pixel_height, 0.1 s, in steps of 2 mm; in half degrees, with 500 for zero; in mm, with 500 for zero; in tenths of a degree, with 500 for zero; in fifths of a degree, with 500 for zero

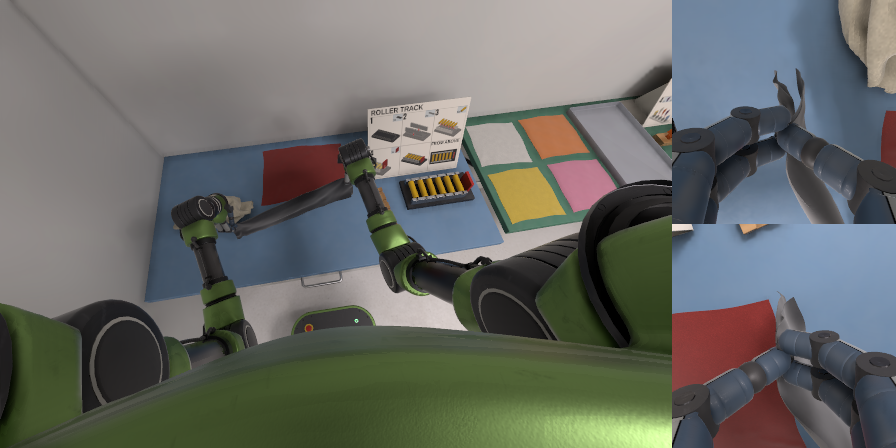R 51 800 545, 0 100 0, 0 0 -100, 0, tips 0 -5 141, 12 5 144, -12 5 144. L -364 800 356, 0 100 0, 1 0 100, 0, tips 0 4 142, 12 -4 144, -12 -5 144. Base. Head -9 66. Camera 1764, 0 91 41, 100 0 0

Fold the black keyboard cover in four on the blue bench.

R348178482500500500500t500520487i500484491m500483491 L231223482t500479487i500516491m500517491
